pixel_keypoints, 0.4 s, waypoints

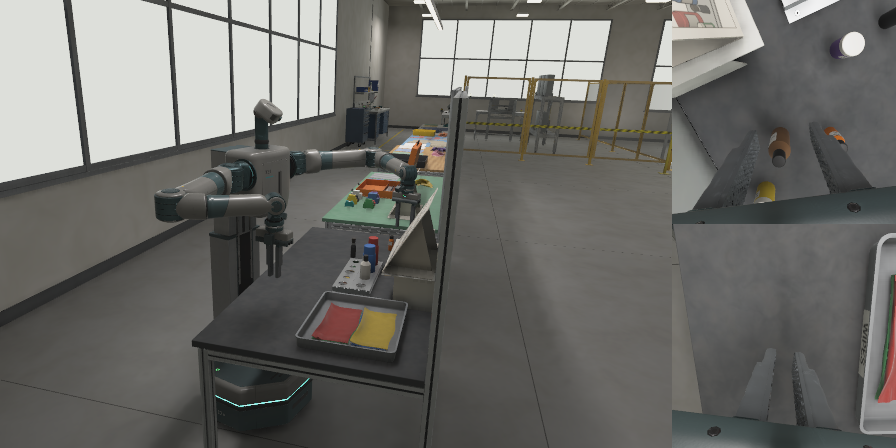R -222 178 1715, -4 96 29, 91 15 -38, 20. L 331 8 2306, -4 96 28, -87 -17 46, 60. Base. Camera 832, 3 -96 -29

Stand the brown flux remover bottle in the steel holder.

R438525500433570500443573500 L576471521565505516581507525 B500500500
